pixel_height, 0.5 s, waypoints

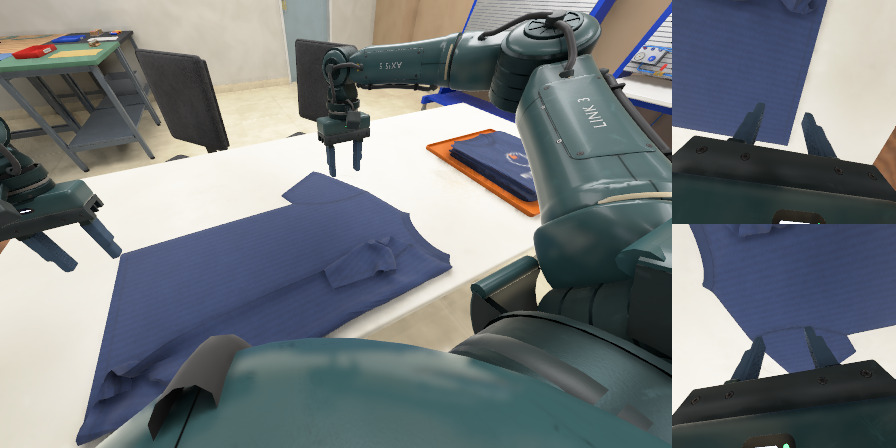R 22 309 489, 5 99 -13, -91 -1 -42, 56. L -414 311 222, 7 99 -15, -90 0 -43, 53. Base. Camera 431, 0 72 69, 100 0 0

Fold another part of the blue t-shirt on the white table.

R332166082520500509497 L114239080514500507497
